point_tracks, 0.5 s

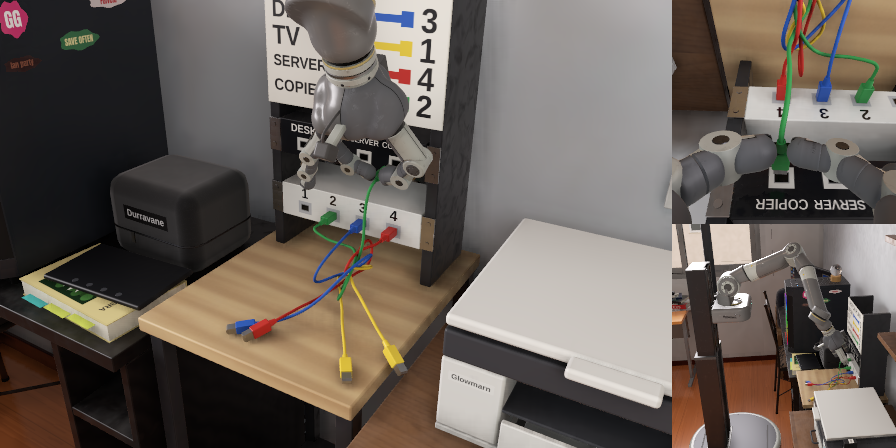R 55 -62 842, 21 62 76, -86 -25 44, 7, tips 0 -17 158, 30 94 176, 0 12 161, -30 95 177. Camera 495, 0 -90 -44
0: (360.4, 108.0, 0.751)
1: (385.2, 178.5, 0.836)
2: (367.5, 174.1, 0.848)
3: (0.000, -0.017, 0.158)
4: (0.030, 0.094, 0.176)
5: (0.000, 0.012, 0.161)
6: (-0.030, 0.095, 0.177)

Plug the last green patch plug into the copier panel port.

0: (365.1, 103.9, 0.760)
1: (385.7, 174.6, 0.846)
2: (372.3, 171.4, 0.854)
3: (0.000, -0.005, 0.150)
4: (0.030, 0.094, 0.177)
5: (0.000, -0.008, 0.147)
6: (-0.030, 0.094, 0.177)
